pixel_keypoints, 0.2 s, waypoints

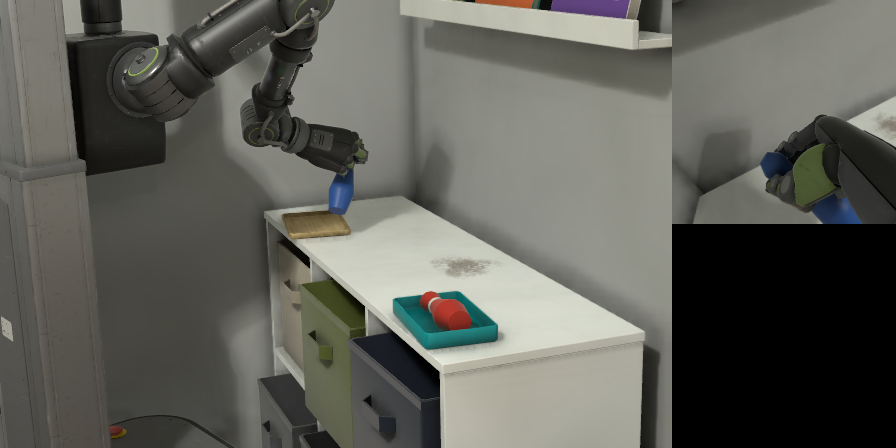R 25 -131 2079, 30 27 92, 94 10 -33, 21, tips 16 31 113, 26 69 114, 6 67 113, -12 47 56, -26 45 51. Camera 546, -4 -97 -25

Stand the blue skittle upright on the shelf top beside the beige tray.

R506389484520390485534392488t507533484i498483496m499485493r500500500l500500500
